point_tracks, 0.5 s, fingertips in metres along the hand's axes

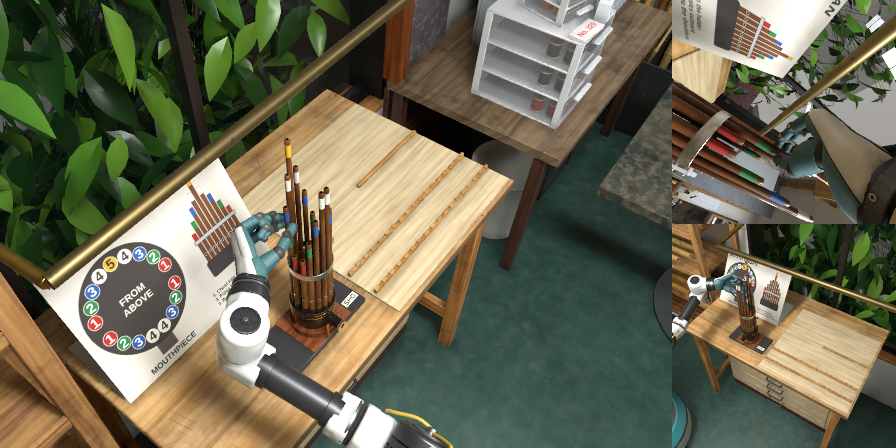R -86 3 1069, 66 -57 49, -75 -50 43, 6, tips 15 36 125, 24 57 126, 6 57 125, -9 40 64, -22 39 57. Base. Camera 1136, 0 -65 -76
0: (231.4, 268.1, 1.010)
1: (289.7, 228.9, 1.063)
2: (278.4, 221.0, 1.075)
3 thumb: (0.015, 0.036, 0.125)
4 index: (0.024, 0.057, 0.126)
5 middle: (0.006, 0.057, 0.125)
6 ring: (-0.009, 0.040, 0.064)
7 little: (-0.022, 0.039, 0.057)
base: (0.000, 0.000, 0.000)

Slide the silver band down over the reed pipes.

0: (231.5, 268.1, 1.010)
1: (291.2, 229.9, 1.062)
2: (277.0, 220.0, 1.076)
3 thumb: (0.015, 0.033, 0.125)
4 index: (0.024, 0.061, 0.126)
5 middle: (0.006, 0.061, 0.125)
6 ring: (-0.009, 0.040, 0.066)
7 little: (-0.022, 0.039, 0.060)
